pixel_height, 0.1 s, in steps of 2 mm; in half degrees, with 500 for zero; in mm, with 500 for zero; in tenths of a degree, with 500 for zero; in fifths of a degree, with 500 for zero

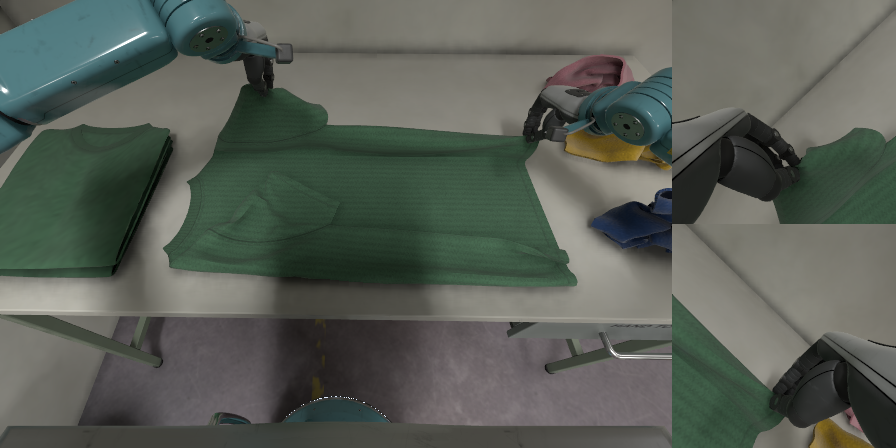R 369 408 464, 1 98 21, 1 -21 98, 0, tips 14 41 122, 17 56 125, 4 55 124. L -124 317 475, 0 99 15, -2 15 -99, 0, tips 17 -44 122, 24 -56 125, 4 -54 124. Base. Head 0 57. Camera 1291, 0 84 54, 100 0 0

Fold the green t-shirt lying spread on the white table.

R530138441503500500500t505526487i503480491m500492496 L260097484502500500500t502476488i495519491m500506497 B500500500
